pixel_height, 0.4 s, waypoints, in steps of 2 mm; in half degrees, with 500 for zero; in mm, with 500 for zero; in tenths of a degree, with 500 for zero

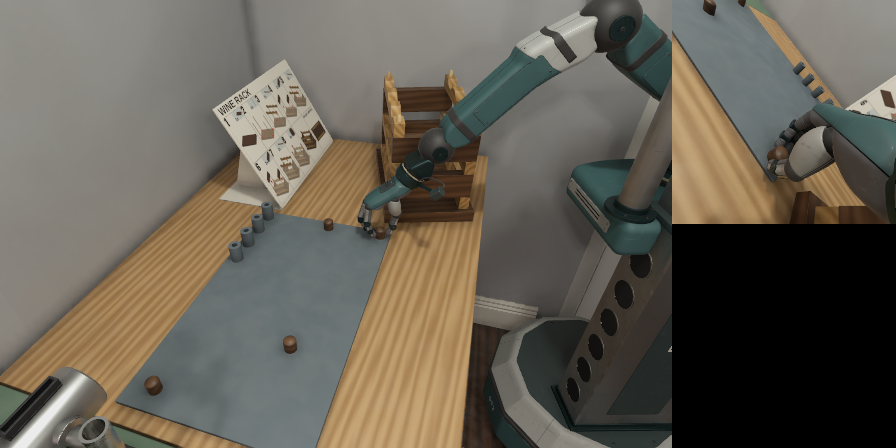R 84 615 792, 0 100 0, -100 0 0, 21, tips 16 28 125, 21 63 126, 4 64 125. Base. Camera 1403, -2 60 80, 100 3 0

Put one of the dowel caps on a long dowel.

R379230394500499500483t500505499i500494499m500497500 B500500500
